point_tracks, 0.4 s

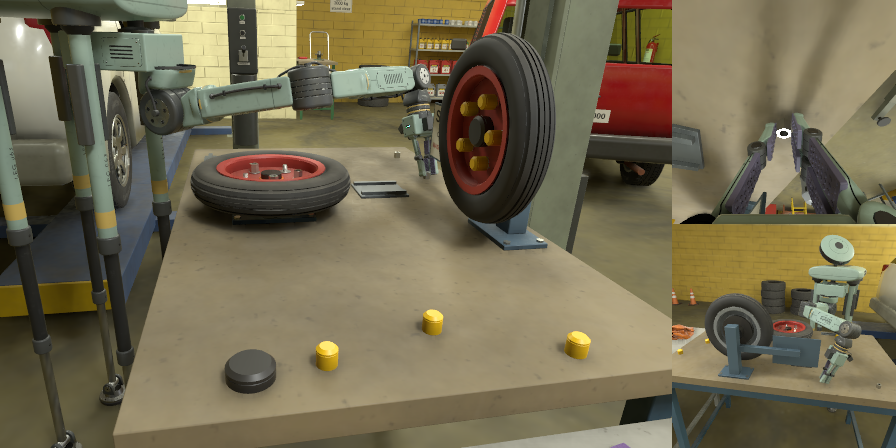R 249 -150 1353, 15 99 6, 86 -16 49, 19. Base. Camera 357, 3 -93 -35
0: (419.4, 124.6, 1.346)
1: (420.1, 168.9, 1.343)
2: (431.0, 167.5, 1.362)
base: (0.000, 0.000, 0.000)

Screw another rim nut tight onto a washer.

0: (419.4, 124.5, 1.346)
1: (421.0, 168.8, 1.345)
2: (430.0, 167.5, 1.360)
